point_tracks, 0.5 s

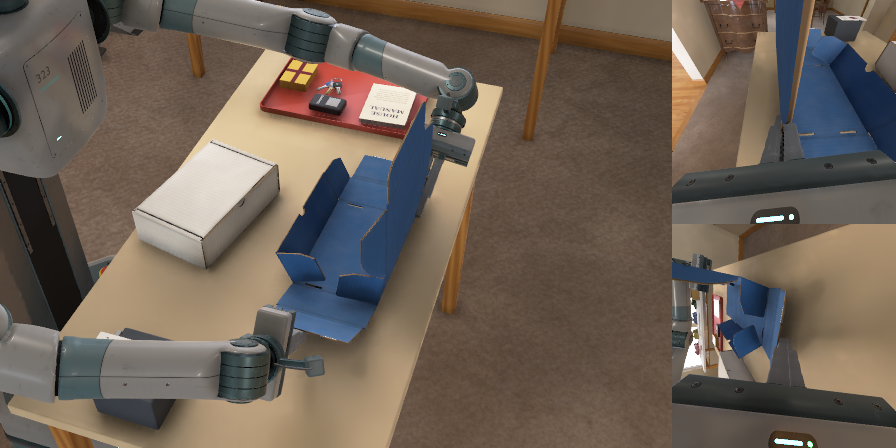R -63 181 1317, 24 -5 97, -19 98 10, 0. L 155 -28 1555, -34 92 -17, -94 -32 14, 3. Base. Camera 1106, -1 -71 -70
0: (273.2, 348.5, 1.201)
1: (297.7, 327.7, 1.316)
2: (295.5, 339.6, 1.318)
10: (435.2, 152.0, 1.575)
11: (409.6, 206.8, 1.557)
12: (420.8, 210.6, 1.554)
base: (0.000, 0.000, 0.000)

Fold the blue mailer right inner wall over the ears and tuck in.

0: (290.1, 279.7, 1.209)
1: (312.9, 264.7, 1.324)
2: (310.7, 276.6, 1.326)
10: (439.6, 155.5, 1.571)
11: (411.7, 209.6, 1.555)
12: (421.3, 213.6, 1.554)
base: (0.000, 0.000, 0.001)
